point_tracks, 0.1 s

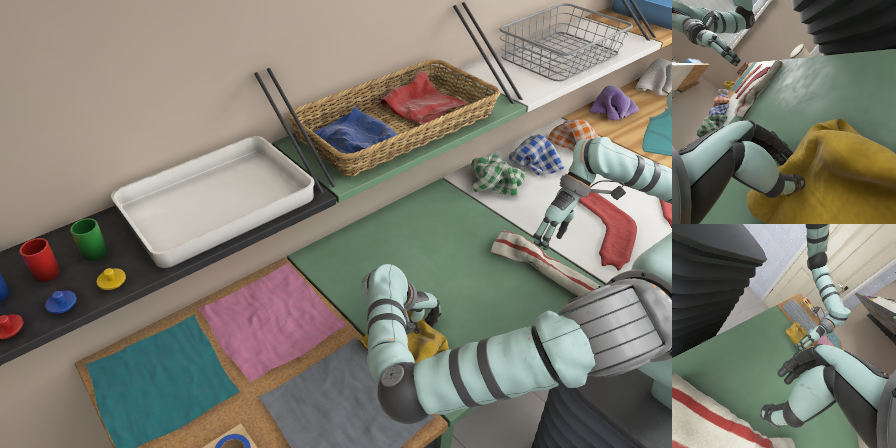R 484 35 1316, 4 76 65, -82 40 -42, 40, tips 12 13 104, 18 66 105, 3 66 105. L 194 222 1295, 7 75 66, -84 40 -37, 23, tips 13 -20 105, 18 -56 105, 4 -56 105. Base. Camera 1028, -4 -76 -65
0: (562.6, 196.1, 1.238)
1: (559.9, 233.0, 1.329)
2: (542.2, 243.9, 1.304)
3: (0.012, 0.013, 0.104)
4: (0.018, 0.066, 0.105)
5: (0.003, 0.066, 0.105)
10: (425.1, 287.1, 1.216)
11: (415.4, 328.4, 1.287)
12: (430.7, 319.3, 1.303)
13: (0.013, -0.020, 0.105)
14: (0.018, -0.056, 0.105)
15: (0.004, -0.056, 0.105)
base: (0.000, 0.000, 0.000)

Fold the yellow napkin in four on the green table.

0: (562.5, 196.0, 1.239)
1: (559.8, 233.0, 1.329)
2: (542.1, 243.9, 1.304)
3: (0.013, 0.014, 0.104)
4: (0.018, 0.065, 0.105)
5: (0.003, 0.065, 0.105)
10: (424.0, 288.4, 1.217)
11: (416.4, 328.5, 1.290)
12: (428.1, 321.6, 1.302)
13: (0.013, -0.026, 0.105)
14: (0.018, -0.051, 0.105)
15: (0.004, -0.051, 0.106)
